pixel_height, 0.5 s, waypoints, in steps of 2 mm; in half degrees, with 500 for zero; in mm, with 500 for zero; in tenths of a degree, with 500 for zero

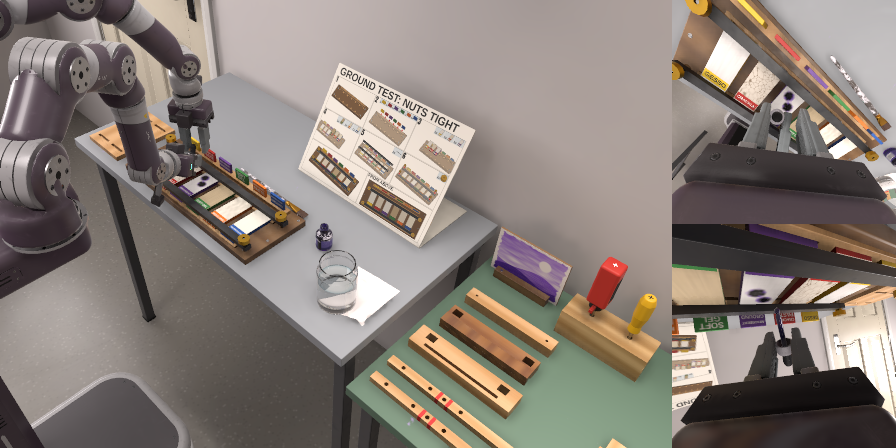R -341 914 1226, 21 51 84, -97 0 25, 23. L -328 882 1243, 0 100 0, 97 0 -24, 37. Base. Camera 1828, 1 68 74, 100 -2 0

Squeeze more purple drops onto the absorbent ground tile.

R191159457500500500478 L196144473
